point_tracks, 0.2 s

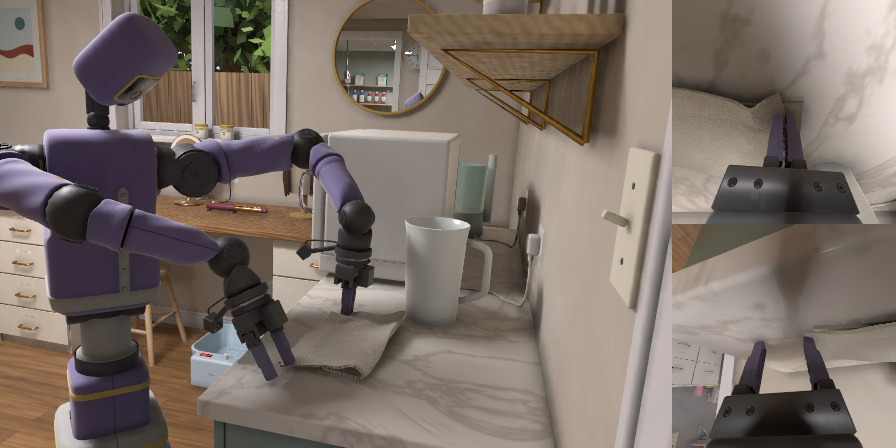R -87 212 828, 42 91 -2, 42 -18 89, 43. L 22 161 1054, -9 97 22, 42 -16 89, 2. Camera 1280, 4 -98 -21
0: (244.0, 291.0, 0.830)
1: (266.3, 372.0, 0.800)
2: (288.0, 354.8, 0.856)
10: (352.7, 246.7, 1.028)
11: (348.8, 305.1, 1.064)
12: (344.1, 308.5, 1.044)

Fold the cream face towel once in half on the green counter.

0: (244.3, 292.3, 0.831)
1: (266.0, 373.4, 0.800)
2: (287.9, 356.4, 0.856)
10: (353.2, 244.8, 1.029)
11: (349.1, 303.1, 1.065)
12: (345.0, 306.2, 1.047)
